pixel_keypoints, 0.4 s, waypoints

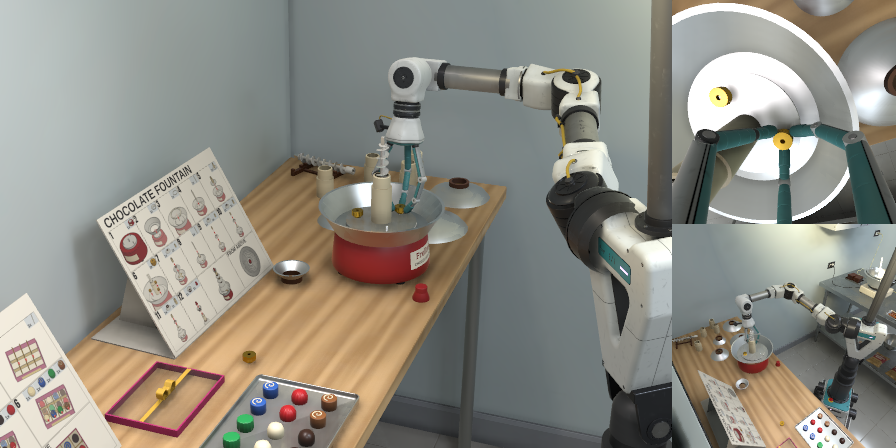R 142 -39 2374, -6 97 25, 97 -1 24, 21, tips 0 -17 199, 13 7 199, -16 10 199. Base. Camera 1078, 0 -91 -42

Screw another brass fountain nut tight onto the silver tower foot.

R574398494559470505567476495t500508497i490494497m510493497 B500500500
